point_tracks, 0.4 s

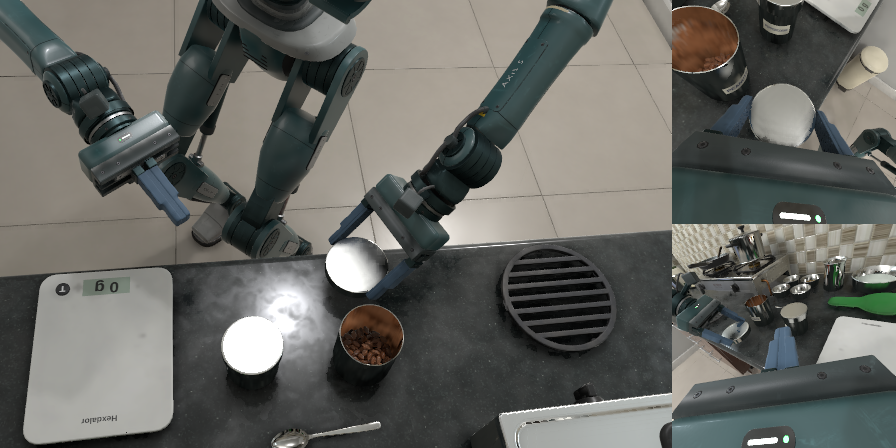R -192 -13 745, 63 77 -9, -73 54 -43, 0. L 29 55 840, -66 66 35, -53 -75 40, 85. Camera 787, 11 -52 -84
0: (117.9, 137.1, 0.757)
1: (183.7, 207.7, 0.750)
2: (170.0, 216.5, 0.741)
10: (418.7, 204.1, 0.798)
11: (335.8, 233.9, 0.861)
12: (377.8, 293.3, 0.820)

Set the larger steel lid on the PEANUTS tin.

0: (117.8, 136.9, 0.757)
1: (183.6, 207.5, 0.750)
2: (169.8, 216.3, 0.741)
10: (451.6, 199.8, 0.723)
11: (361.3, 236.9, 0.784)
12: (402.2, 293.4, 0.748)
